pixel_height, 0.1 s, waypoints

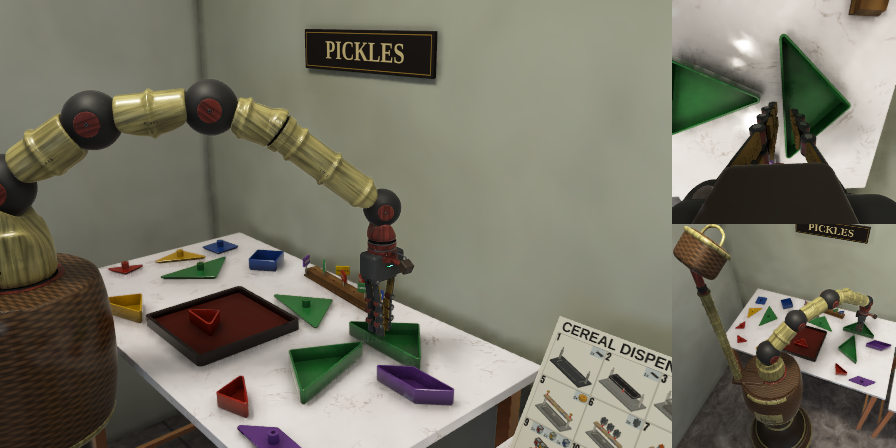R 95 680 1349, 0 100 1, 78 -1 63, 20. Base. Camera 757, 0 31 95, 100 1 0

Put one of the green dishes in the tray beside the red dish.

R380329059500500500500 B501500500
